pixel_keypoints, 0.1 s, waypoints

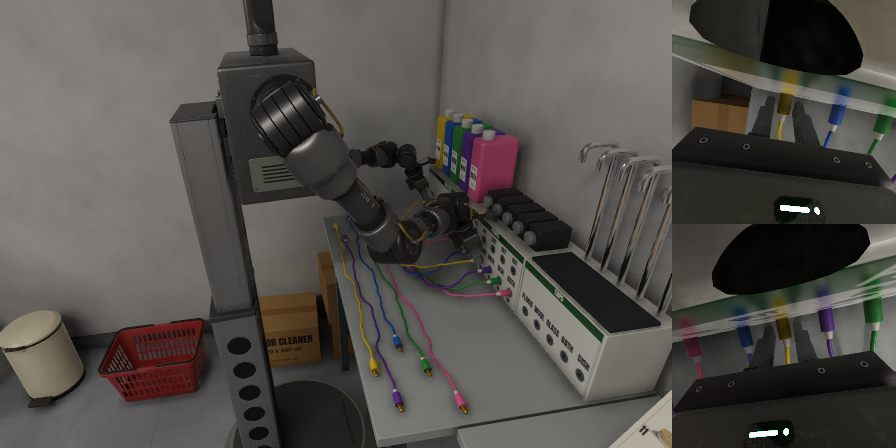R 426 103 1240, 47 75 46, 14 46 -88, 26. L 364 -99 1632, 46 76 46, 14 45 -88, 26. Base. Camera 745, -6 -88 -46

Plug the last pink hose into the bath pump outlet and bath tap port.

R623498486632538486639549485 L575419494589458494585452495 B500500500
